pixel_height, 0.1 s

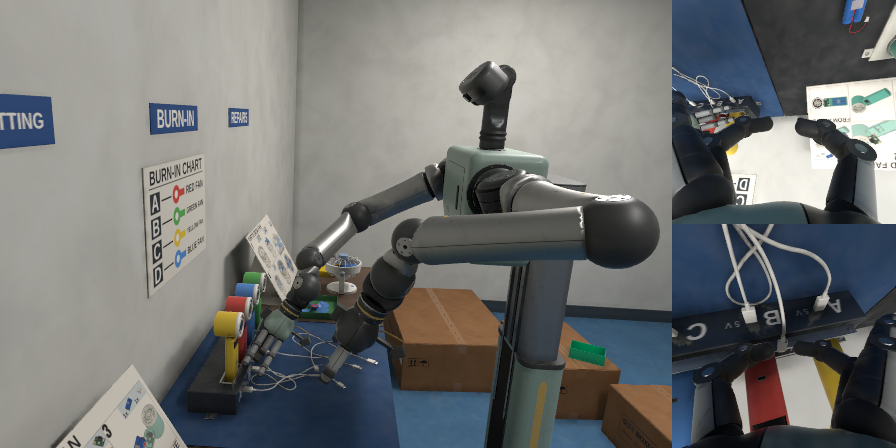R -187 644 1137, -55 81 -20, 6 -20 -98, 19, tips 0 -19 129, 23 100 131, 0 18 131, -23 103 129. L 8 471 793, -44 89 14, -30 0 -95, 23, tips 0 21 129, 23 -102 129, 0 -19 131, -23 -101 131. Base. Camera 724, 1 23 97, 100 -5 0

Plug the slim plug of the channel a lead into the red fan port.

R253359075500500500499t500500500i500504496m500500500r500500500 L327371253500500500500t500500500i500500501m500500500r500497497 B500500500
